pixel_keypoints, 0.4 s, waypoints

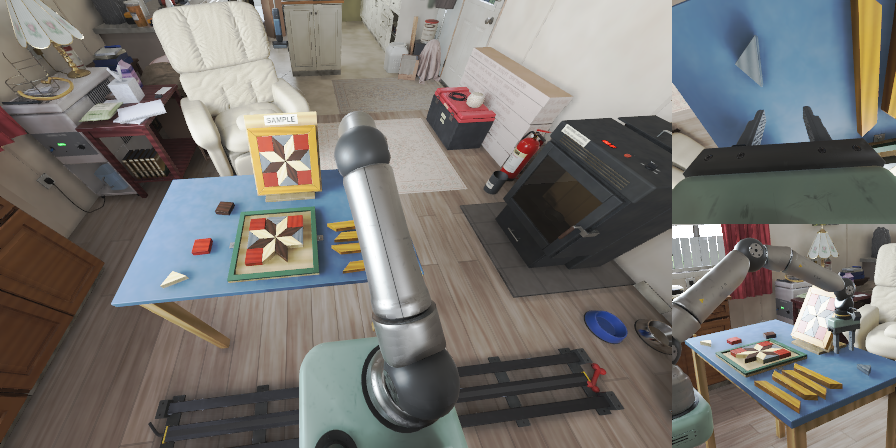R 73 -157 909, 0 62 78, -7 78 -62, 54. Base. Camera 689, 0 -62 -78

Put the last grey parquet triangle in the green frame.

R539394548535422542534440545 B500500500
